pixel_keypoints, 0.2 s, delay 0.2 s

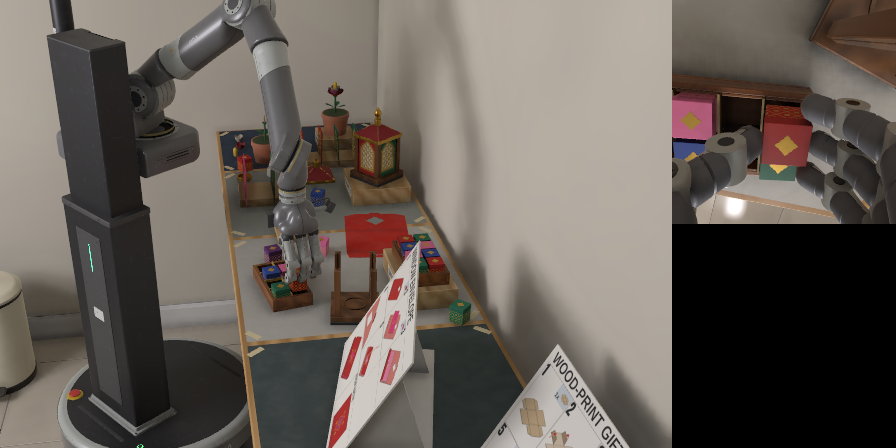R -90 104 2028, 4 91 42, 40 37 -84, 32, tips 0 -27 175, 30 21 177, 0 28 178, -30 22 177. Base. Camera 1087, 0 -89 -45

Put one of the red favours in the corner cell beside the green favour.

R457504503457569500463578506t500504499i500500500m500494499r500500500
